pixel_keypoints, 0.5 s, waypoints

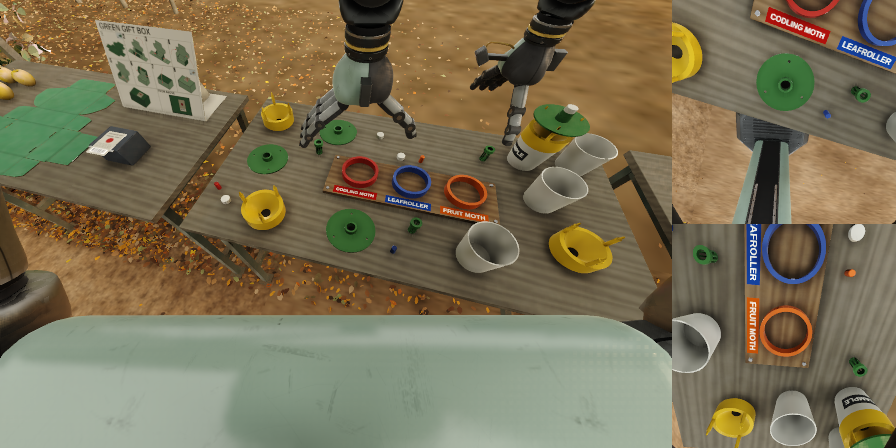R 361 -252 522, 0 50 86, 9 -86 50, 126, tips 0 -102 125, 23 103 128, 0 103 128, -23 103 128. L 41 -166 439, 0 50 87, 100 0 0, 126, tips 0 102 125, 23 -101 129, 0 -101 129, -23 -101 129. Base. Head 0 60. Camera 627, 0 -50 -87

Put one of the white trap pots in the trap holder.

R691249500t500500500i500499500m500499500r500499500 L526274500557372500483372500t500500500i500499499m500499499r500499499 B484363479
